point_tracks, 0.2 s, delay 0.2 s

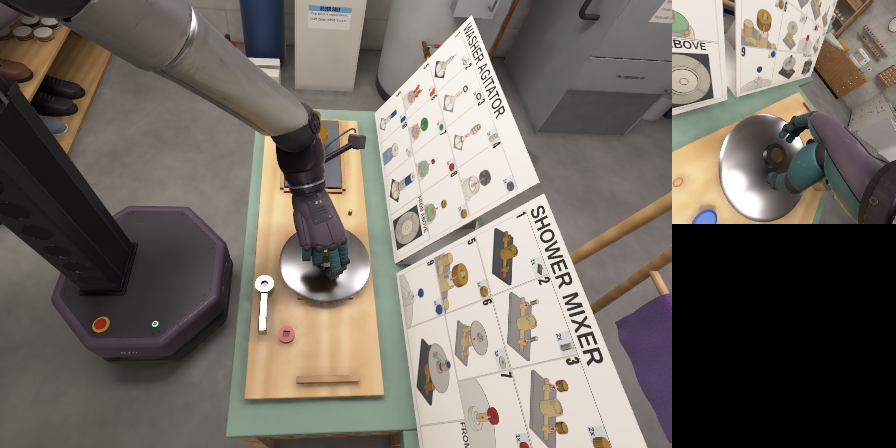R -19 53 701, -9 58 81, 44 75 -49, 56, tips 15 11 124, 24 82 125, 6 82 125, -10 40 66, -21 39 59. Base. Camera 668, 9 -53 -84
0: (329.9, 212.4, 0.604)
1: (315.9, 236.4, 0.720)
2: (333.9, 269.4, 0.682)
3: (0.015, 0.011, 0.124)
4: (0.024, 0.082, 0.125)
5: (0.006, 0.082, 0.125)
6: (-0.010, 0.040, 0.066)
7: (-0.021, 0.039, 0.059)
base: (0.000, 0.000, 0.000)

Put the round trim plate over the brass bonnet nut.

0: (329.0, 216.8, 0.614)
1: (316.3, 241.7, 0.727)
2: (331.9, 270.4, 0.694)
3: (0.015, 0.018, 0.124)
4: (0.024, 0.078, 0.125)
5: (0.006, 0.078, 0.125)
